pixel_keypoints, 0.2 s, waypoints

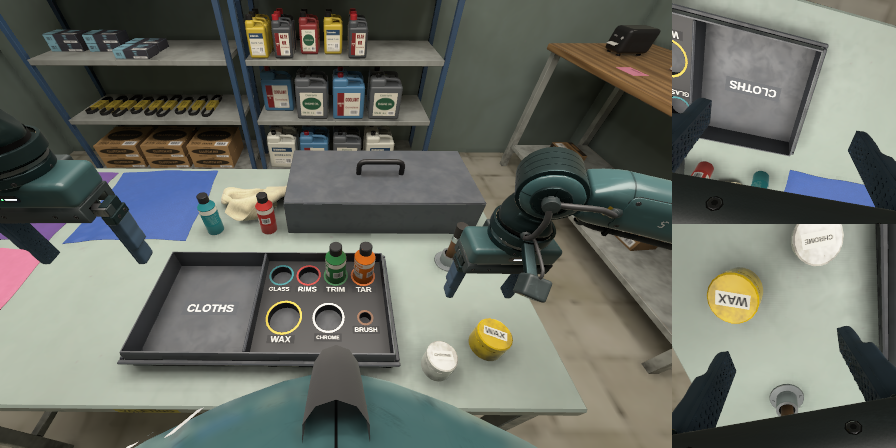R 227 103 457, -1 70 71, -100 -1 0, 82. L -303 35 359, 0 71 71, -100 0 0, 110. Base. Head 0 45. Camera 539, 0 -71 -71

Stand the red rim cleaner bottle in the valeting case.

R703544477699616480631616482 B500500500 E500499
